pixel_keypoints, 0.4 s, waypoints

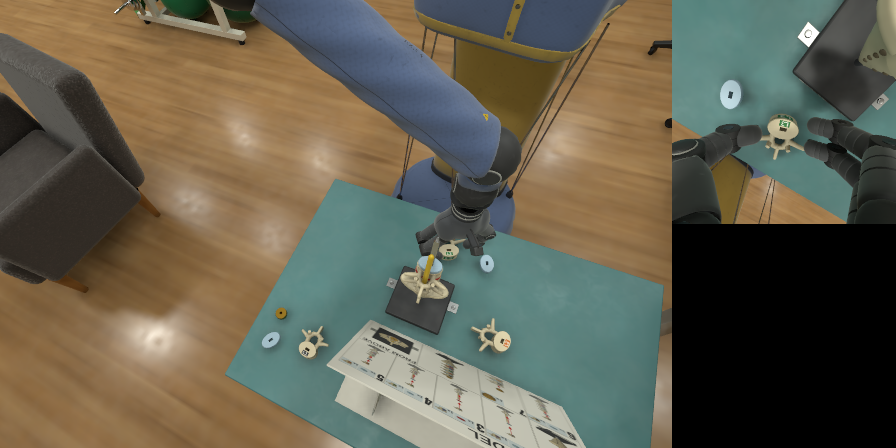R 277 58 870, 11 48 87, -98 18 3, 52, tips 0 -38 162, 15 37 164, -15 36 163. Base. Camera 871, -11 -48 -87

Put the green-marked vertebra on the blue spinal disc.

R620512552626540546596549546t500500500i500500500m500500500 B500500500
